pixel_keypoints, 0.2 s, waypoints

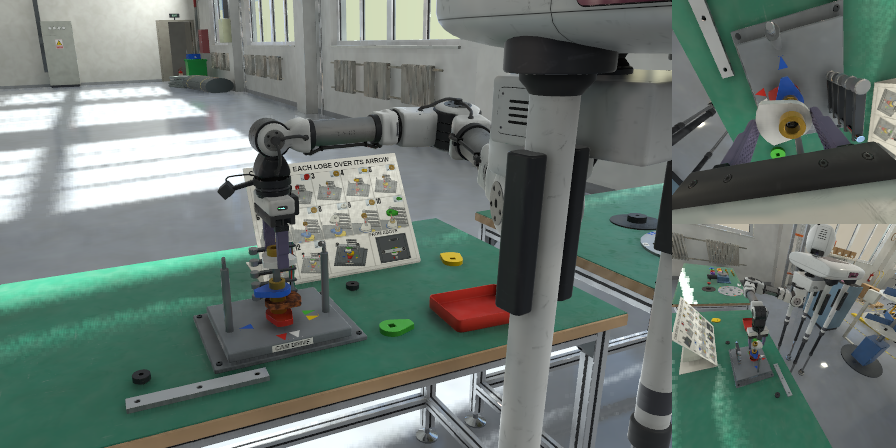R -113 59 1102, 2 95 30, -38 -27 88, 71. Base. Camera 1383, -2 -95 -30

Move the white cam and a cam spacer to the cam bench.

R441416494450517500438502488 B500500500
